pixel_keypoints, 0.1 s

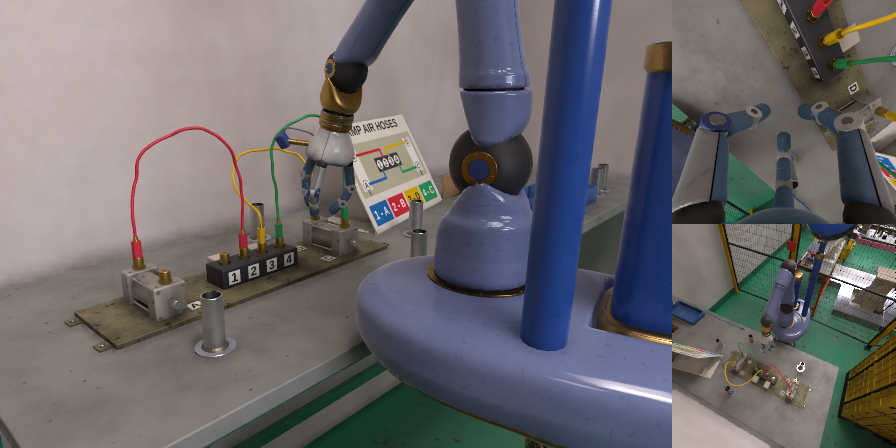R -31 -36 1023, -19 90 38, 30 -32 90, 37, tips 0 -26 147, 23 14 147, -23 13 147. Base. Camera 428, -1 -96 -29

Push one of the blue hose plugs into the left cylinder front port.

R518379539496471518505469513t500499501i500500500m500500500 B500500500
